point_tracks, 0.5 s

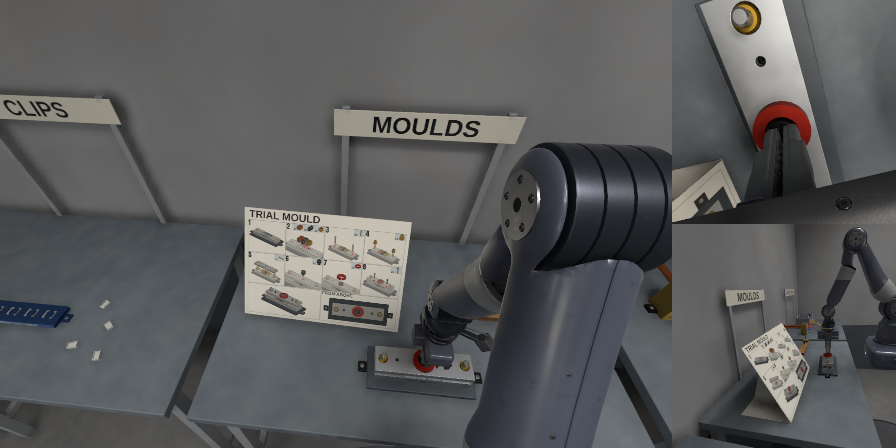R 201 296 708, 0 72 69, -10 69 -72, 3. Base. Camera 796, 0 -72 -69
0: (437.4, 329.5, 0.625)
1: (424.7, 350.8, 0.716)
2: (425.8, 361.1, 0.699)
base: (0.000, 0.000, 0.000)

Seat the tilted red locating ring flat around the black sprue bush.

0: (435.8, 334.7, 0.635)
1: (423.3, 354.1, 0.728)
2: (424.5, 365.9, 0.709)
